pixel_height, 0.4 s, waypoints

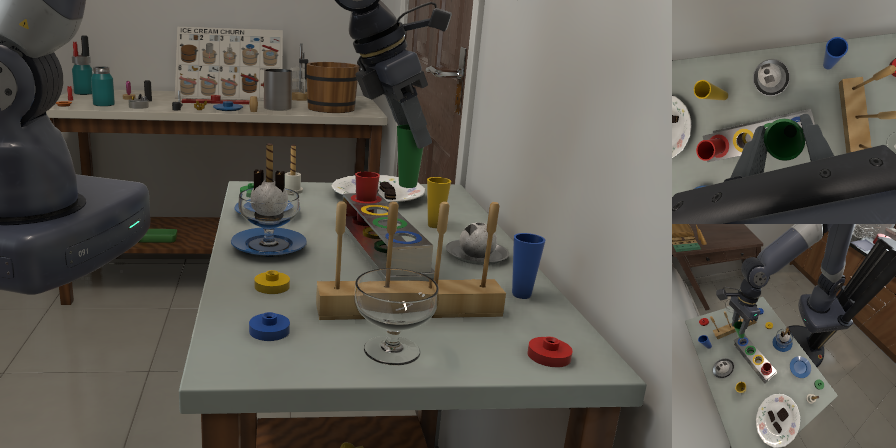R 119 190 941, 41 90 13, 29 0 -96, 40. Camera 395, 1 33 94, 100 -4 0

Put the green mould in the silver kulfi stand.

R397162150500490500494
